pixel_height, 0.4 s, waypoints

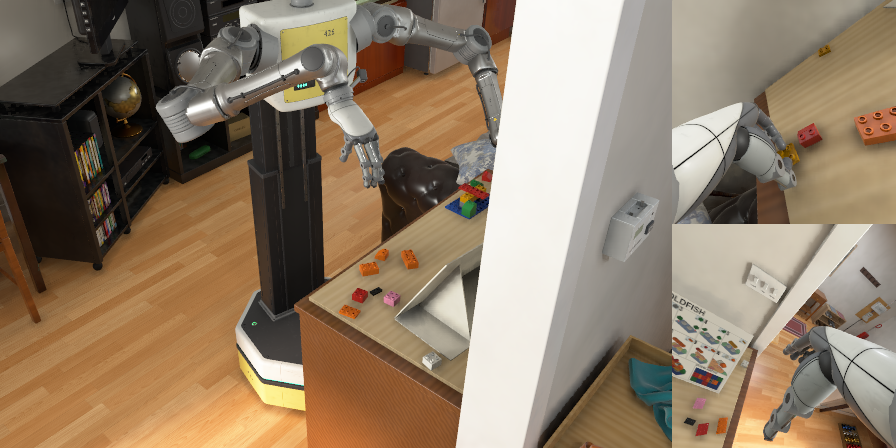R 44 731 1275, 0 100 0, 53 0 -85, 104, tips 9 -10 133, 25 112 135, 7 113 135, -11 113 131. L 643 1159 1821, 0 100 0, -79 0 61, 5, tips 17 -36 122, 18 -67 123, 7 -47 73, -11 -45 65. Base. Camera 1187, -1 57 82, 100 2 0

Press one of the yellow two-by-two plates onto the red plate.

R360166457 L536182078500501501495t500497499i500503499m500500500r500500500 B500500500
